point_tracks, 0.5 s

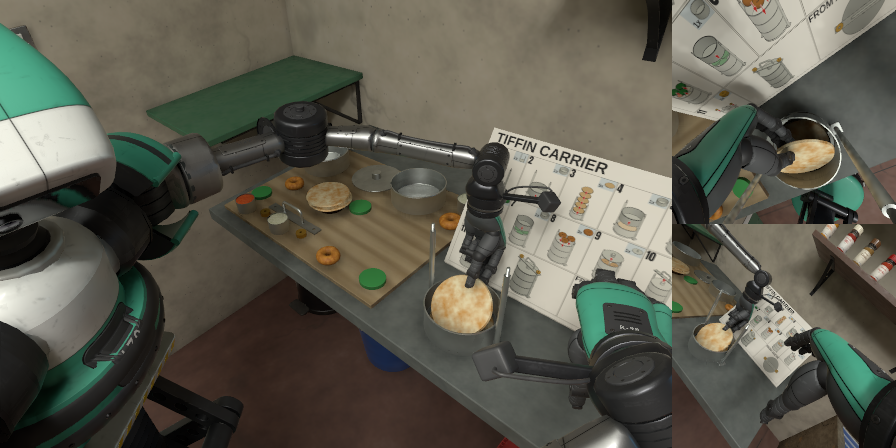R 265 128 498, 23 50 83, 30 -85 43, 96, tips 15 -12 123, 21 106 124, 4 106 125, -13 107 122, -28 104 102. L 250 104 840, -37 92 11, -59 -14 -80, 6, tips 15 -35 125, 24 -54 125, 6 -56 125, -10 -43 56, -22 -42 51. Base. Camera 706, -10 -79 -60
0: (609.4, 301.6, 0.399)
1: (576.8, 396.4, 0.473)
2: (584.1, 292.4, 0.523)
3: (0.015, -0.012, 0.123)
4: (0.021, 0.106, 0.124)
5: (0.004, 0.106, 0.125)
6: (-0.013, 0.107, 0.122)
7: (-0.028, 0.104, 0.102)
10: (499.6, 219.1, 0.827)
11: (470.2, 279.8, 0.830)
12: (475.1, 280.4, 0.850)
13: (0.015, -0.035, 0.125)
14: (0.024, -0.054, 0.125)
15: (0.006, -0.056, 0.125)
16: (-0.010, -0.043, 0.056)
17: (-0.022, -0.042, 0.051)
base: (0.000, 0.000, 0.000)

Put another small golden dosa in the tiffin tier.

0: (609.3, 301.5, 0.399)
1: (576.7, 396.4, 0.473)
2: (584.0, 292.4, 0.523)
10: (499.7, 218.9, 0.827)
11: (469.0, 279.5, 0.825)
12: (476.3, 280.5, 0.855)
13: (0.015, -0.030, 0.125)
14: (0.024, -0.063, 0.125)
15: (0.006, -0.062, 0.125)
16: (-0.010, -0.042, 0.061)
17: (-0.021, -0.039, 0.056)
base: (0.000, 0.000, -0.001)
